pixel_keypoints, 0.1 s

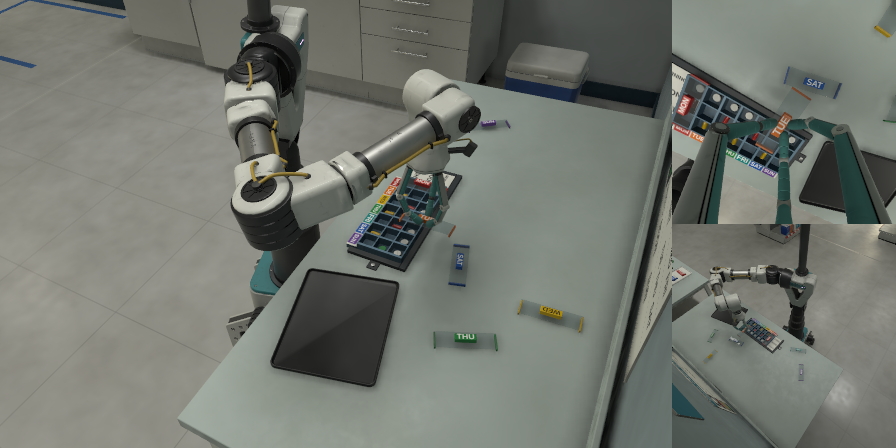R 187 -10 1187, 7 74 67, -46 62 -63, 14, tips 0 -18 199, 11 6 198, -9 5 199. Base. Camera 1744, -7 -73 -68

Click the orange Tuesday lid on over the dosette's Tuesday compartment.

R584394543584457537580465545t500505499i499497499m502496499 B500500500
